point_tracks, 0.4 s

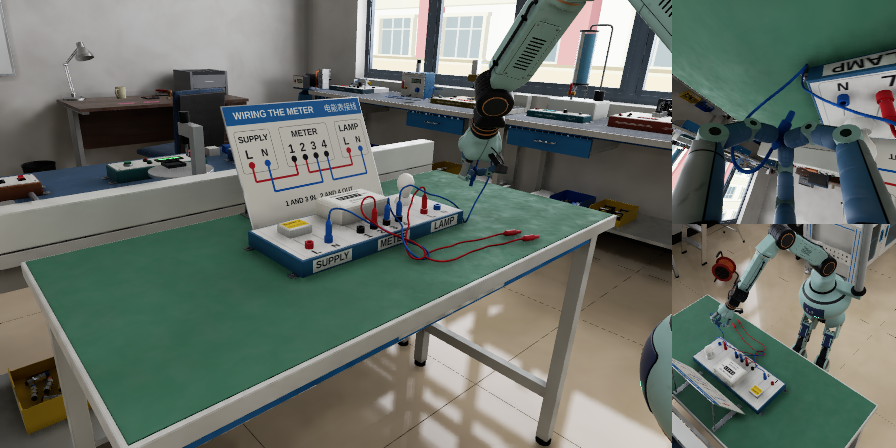R 331 -123 1184, 6 55 83, -98 -12 15, 8, tips 0 -16 132, 7 5 129, -9 7 132. Base. Camera 423, 2 -94 -35
0: (480.5, 138.3, 1.084)
1: (477.1, 173.1, 1.182)
2: (465.3, 171.9, 1.186)
3: (0.000, -0.016, 0.132)
4: (0.007, 0.005, 0.129)
5: (-0.009, 0.007, 0.132)
base: (0.000, 0.000, 0.000)

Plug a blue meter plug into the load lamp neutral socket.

0: (496.8, 137.4, 1.097)
1: (489.6, 177.2, 1.185)
2: (481.5, 174.8, 1.191)
3: (0.000, -0.012, 0.130)
4: (0.006, 0.004, 0.129)
5: (-0.005, 0.003, 0.128)
